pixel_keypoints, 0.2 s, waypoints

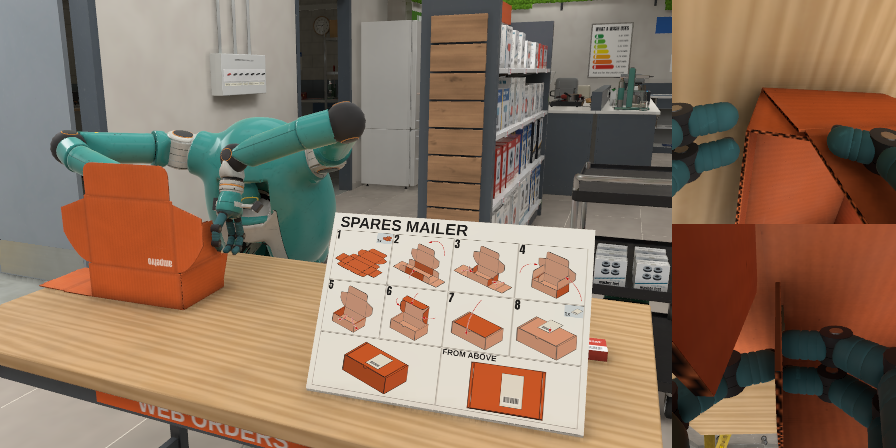R -548 125 1480, -15 97 -18, 93 8 -36, 0, tips 0 -10 129, 12 5 131, -12 4 131. L -269 69 1496, -8 99 -14, -23 -15 -96, 49, tips 0 33 131, 12 -33 132, -12 -33 132. Base. Camera 501, -1 -97 -24

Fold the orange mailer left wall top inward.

R281508500268581501275582501t500517487i500487490m500484490 L394475508379539496391551499t500501500i500500500m500500500 B500500500
